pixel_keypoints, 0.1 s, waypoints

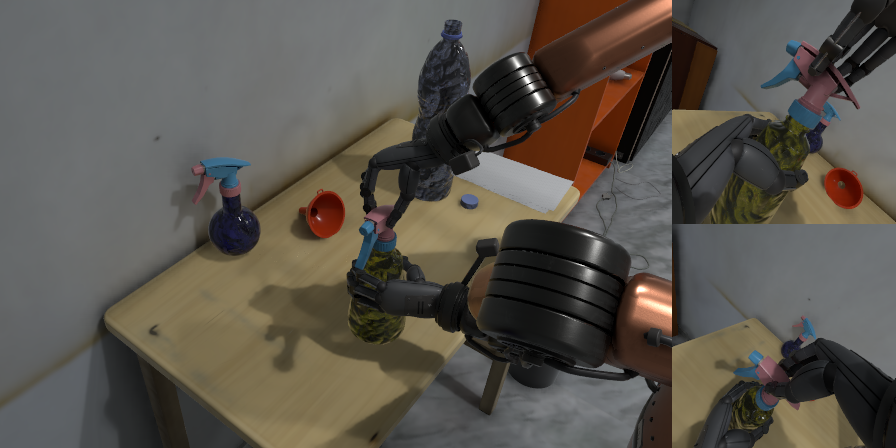R 59 -12 768, -21 88 43, -86 -37 35, 12, tips 13 27 106, 17 52 107, 2 51 107, -10 69 102. L 57 55 854, -39 -45 80, 92 -23 32, 46, tips 12 -12 104, 18 -68 104, 4 -71 105, -11 -78 102. Camera 1421, 3 -77 -63

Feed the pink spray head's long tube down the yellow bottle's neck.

R569353501552490503538482498t501521493i500487496m501489495 L580629501555551499522564504t502462488i499520497m499512497r500507500
